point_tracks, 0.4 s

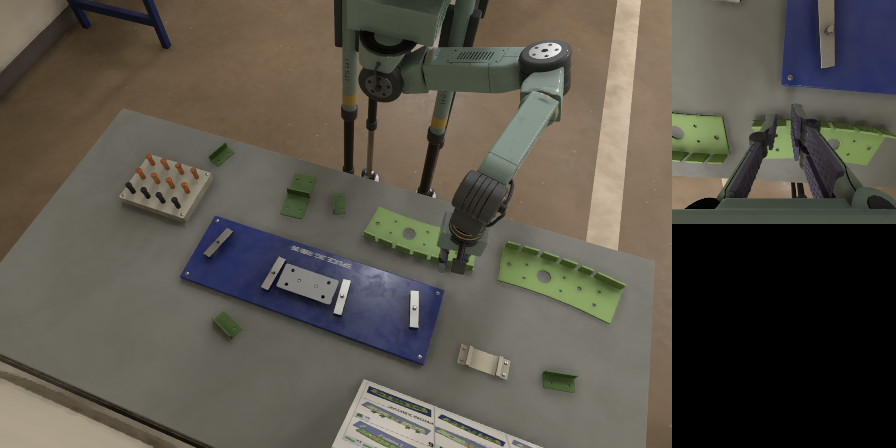R 239 78 970, 3 50 87, -96 -23 16, 18. Base. Camera 1823, -3 -50 -87
0: (462.4, 233.0, 0.866)
1: (459.4, 262.8, 0.967)
2: (441.2, 258.4, 0.973)
base: (0.000, 0.000, 0.000)

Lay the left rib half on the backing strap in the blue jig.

0: (514.7, 228.8, 0.867)
1: (505.5, 254.2, 0.974)
2: (488.9, 259.4, 0.969)
